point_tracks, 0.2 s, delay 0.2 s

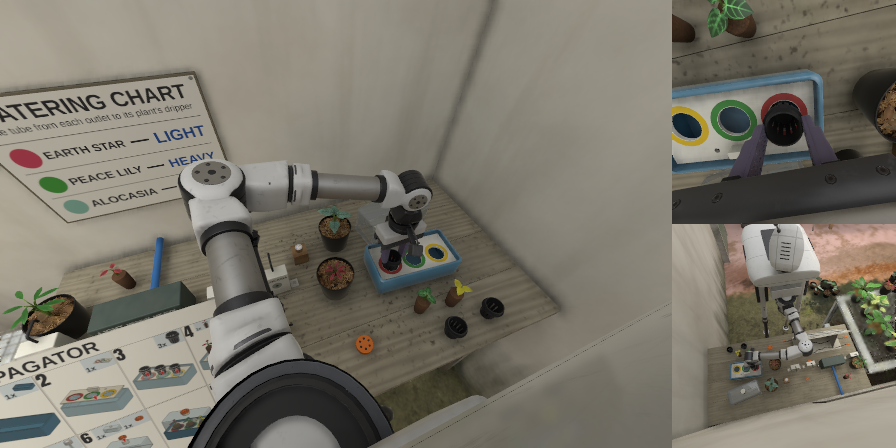R 152 82 685, 0 67 74, -93 27 -25, 42. Base. Camera 1466, 0 -67 -74
0: (400.8, 223.8, 0.596)
1: (402.2, 250.3, 0.693)
2: (381.8, 257.3, 0.678)
base: (0.000, 0.000, 0.000)

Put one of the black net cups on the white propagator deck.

0: (398.7, 231.3, 0.615)
1: (399.6, 256.3, 0.711)
2: (381.2, 262.7, 0.697)
